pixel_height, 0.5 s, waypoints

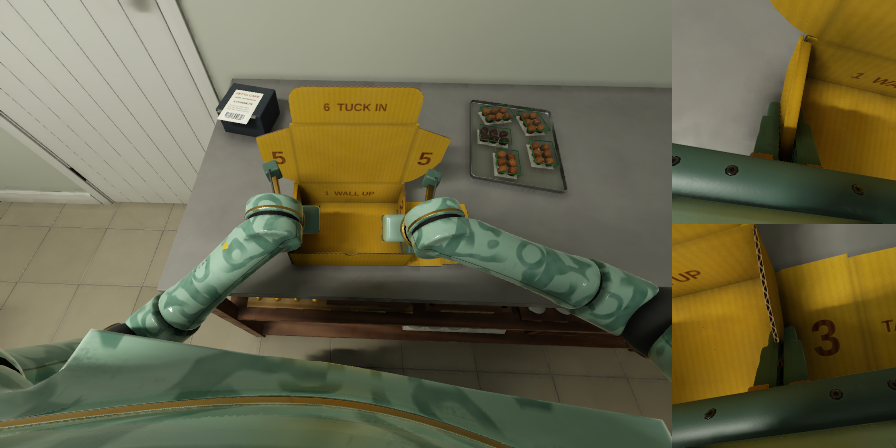R 139 517 283, 0 87 49, 100 0 0, 3. L -84 504 302, 0 83 56, 100 0 -1, 10. Base. Head 8 61. Camera 535, 0 87 49, 100 0 0

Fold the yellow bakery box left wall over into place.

R401226017500500500497 L296219014499500500498
